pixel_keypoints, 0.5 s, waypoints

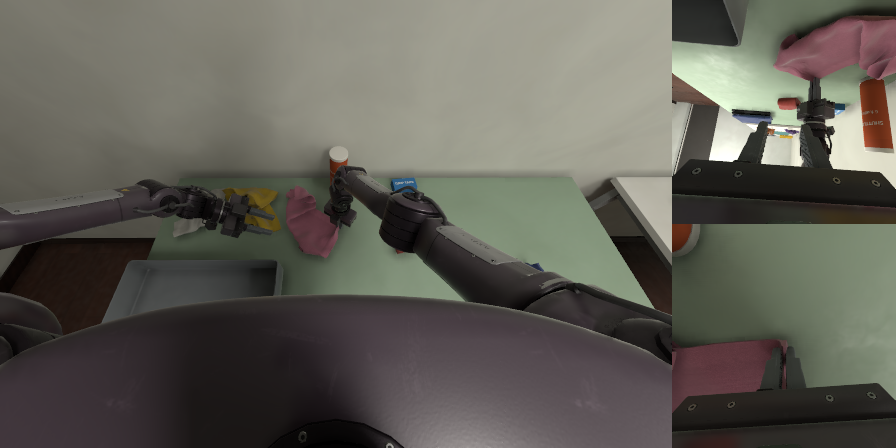R 14 4 886, -1 46 89, 85 48 -24, 4. L -202 2 673, 82 26 51, 0 -89 46, 40. Base. Head 0 62. Camera 809, 0 -47 -88

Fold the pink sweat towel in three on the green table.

R502463417501490426503492428 L390482500 B500500500
